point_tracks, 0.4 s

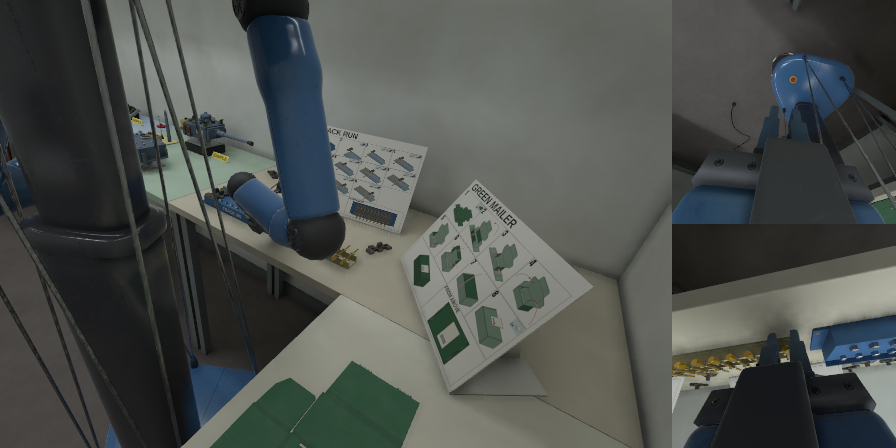R -176 33 975, 22 55 81, -82 -34 46, 18. L -570 -17 856, -9 87 49, 99 12 -3, 17. Base. Camera 547, 9 -87 -49
0: (259.5, 210.8, 0.878)
1: (280.7, 236.3, 0.966)
2: (271.2, 231.7, 0.983)
10: (105.5, 173.5, 0.797)
11: (123.9, 217.5, 0.856)
12: (110.1, 215.8, 0.857)
base: (0.000, 0.000, 0.000)

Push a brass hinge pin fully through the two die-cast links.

0: (259.5, 210.7, 0.878)
1: (278.4, 235.2, 0.970)
2: (273.4, 232.7, 0.979)
10: (105.5, 173.5, 0.797)
11: (124.0, 217.5, 0.856)
12: (110.1, 215.8, 0.857)
